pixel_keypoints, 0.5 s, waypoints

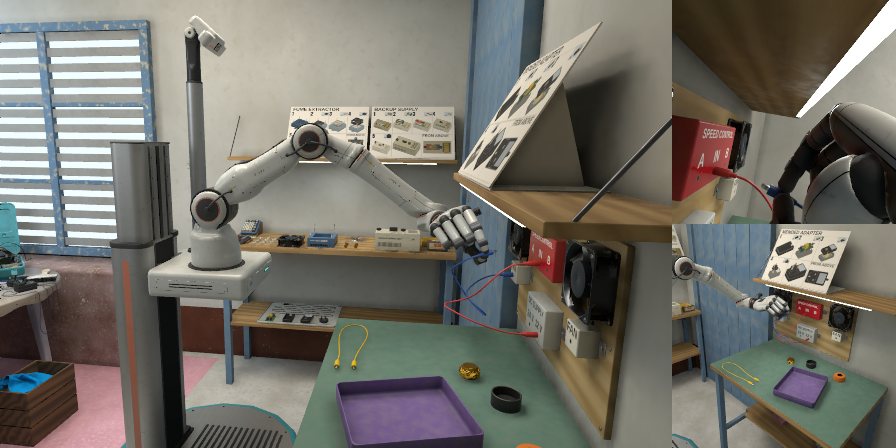R 344 74 1044, 32 69 -65, -27 -59 -76, 0, tips 24 53 154, 26 77 157, 9 64 89, -15 61 80, -31 60 72. Base. Camera 1297, 1 -98 -18

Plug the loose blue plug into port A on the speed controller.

R632499482664556488665545483t505523487i505480486m500500500r500500500l501500500 B500500500
